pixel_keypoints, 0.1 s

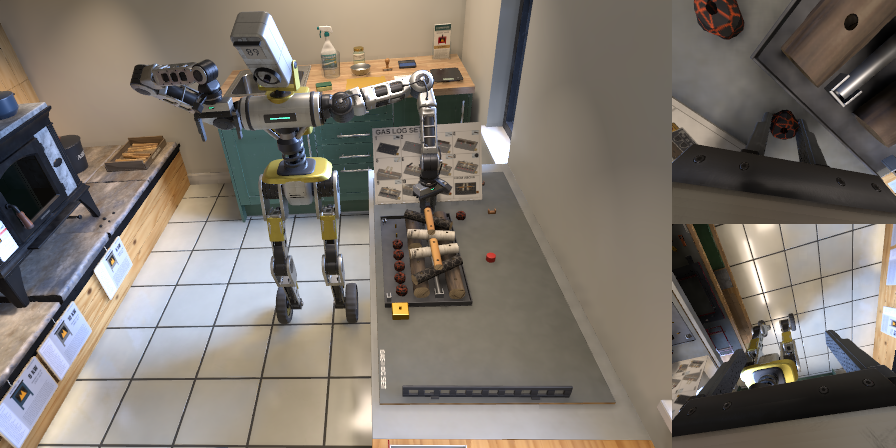R -373 -287 1456, 9 80 60, -99 4 10, 110. L 354 -55 1720, 9 80 60, -88 34 -32, 34. Base. Camera 1037, -9 -80 -60

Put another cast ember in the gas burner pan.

L591432493585475495595469493 B500500500
